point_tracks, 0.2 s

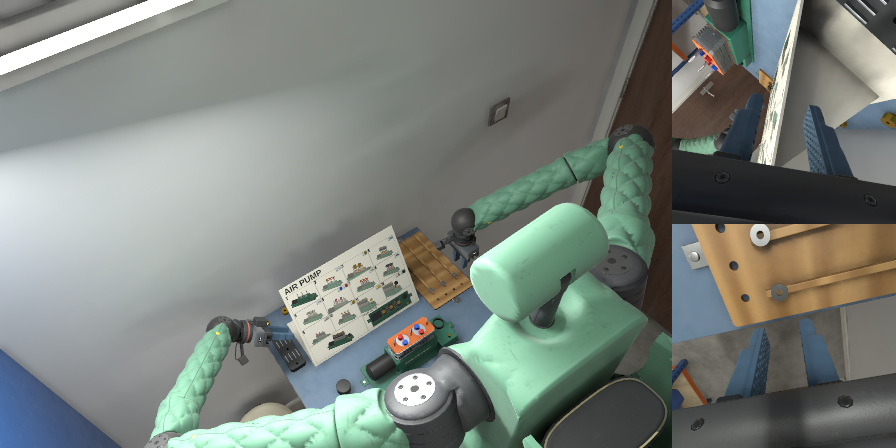R 425 127 1871, 10 64 76, -53 -61 58, 27. L -151 338 1692, 88 12 45, -42 -21 88, 37. Base. Camera 1636, -10 -64 -76
0: (462.0, 238.4, 1.779)
1: (464.0, 264.7, 1.857)
2: (454.8, 255.6, 1.884)
10: (249.1, 331.2, 1.637)
11: (283.1, 328.9, 1.717)
12: (289.4, 336.1, 1.667)
base: (0.000, 0.000, 0.000)

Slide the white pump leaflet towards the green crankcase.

0: (462.1, 238.4, 1.779)
1: (464.0, 264.7, 1.857)
2: (454.8, 255.6, 1.884)
10: (248.6, 330.3, 1.639)
11: (282.7, 327.4, 1.718)
12: (288.9, 334.5, 1.668)
